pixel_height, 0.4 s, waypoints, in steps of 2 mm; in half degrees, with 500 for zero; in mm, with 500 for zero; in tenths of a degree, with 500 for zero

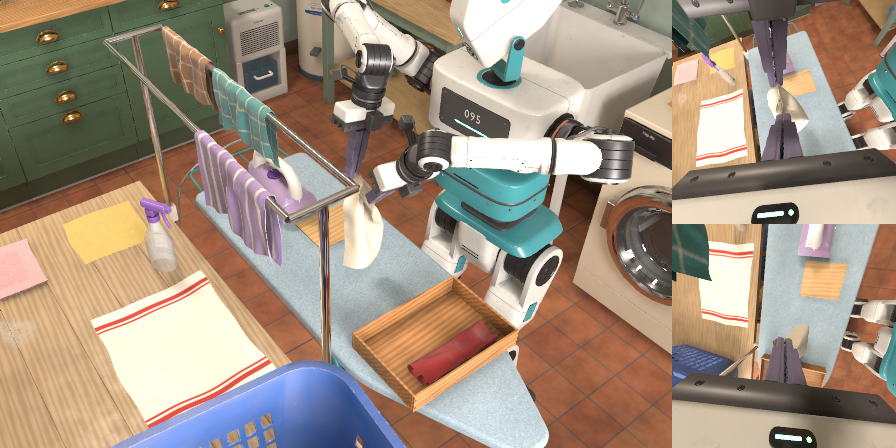R 30 911 1225, -17 98 -12, 80 20 57, 2. L 75 925 1155, -38 79 48, 86 11 50, 2. Base. Camera 2102, 0 66 76, 100 1 0

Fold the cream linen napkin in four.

R351170596500500500501 L376196590481491495501 B500500500
